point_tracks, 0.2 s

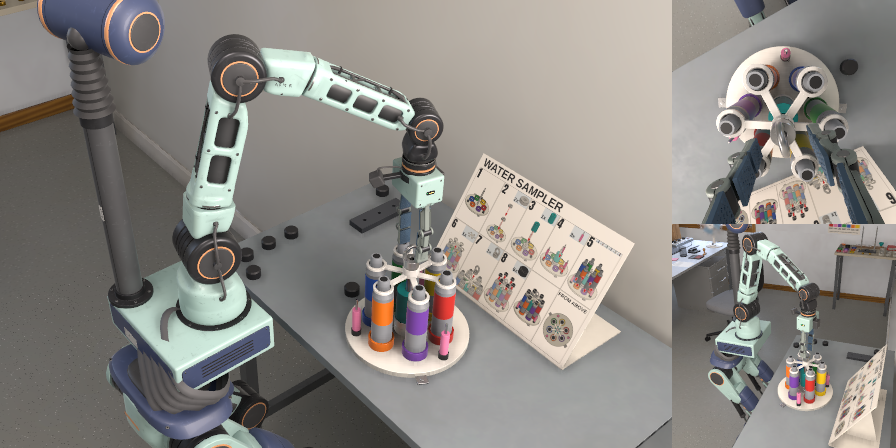R 155 38 1665, 0 80 60, -44 -54 72, 56. Base. Camera 1264, 0 -81 -59
0: (415.4, 193.0, 1.594)
1: (421.6, 252.7, 1.638)
2: (402.3, 231.8, 1.693)
base: (0.000, 0.000, 0.000)

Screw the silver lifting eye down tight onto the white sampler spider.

0: (415.0, 193.0, 1.594)
1: (425.1, 251.1, 1.642)
2: (398.9, 233.2, 1.689)
